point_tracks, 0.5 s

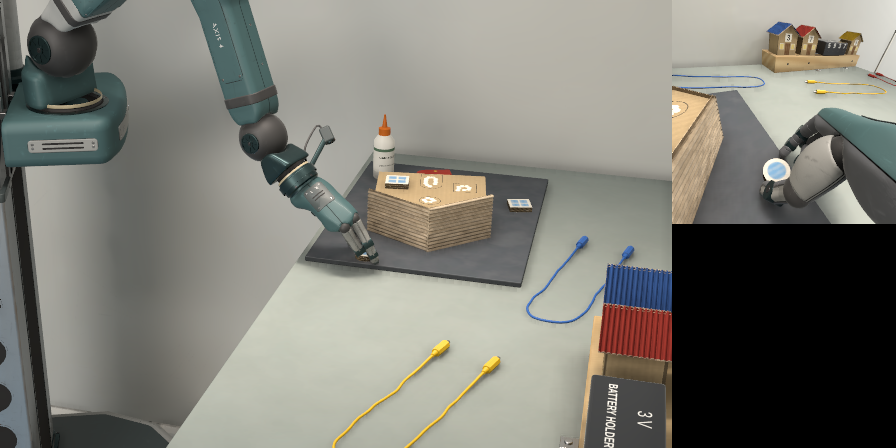R 45 40 1756, 49 69 54, 40 37 -84, 23, tips 16 21 125, 15 75 126, 6 44 74. Base. Camera 762, 1 -92 -40
0: (326.1, 194.8, 1.692)
1: (358.2, 243.0, 1.774)
2: (369.8, 253.8, 1.738)
3: (0.016, 0.021, 0.125)
4: (0.015, 0.075, 0.126)
5: (0.006, 0.044, 0.074)
base: (0.000, 0.000, 0.000)

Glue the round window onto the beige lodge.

0: (326.0, 195.8, 1.693)
1: (358.9, 244.8, 1.772)
2: (368.7, 253.9, 1.742)
3: (0.015, 0.029, 0.125)
4: (0.015, 0.075, 0.125)
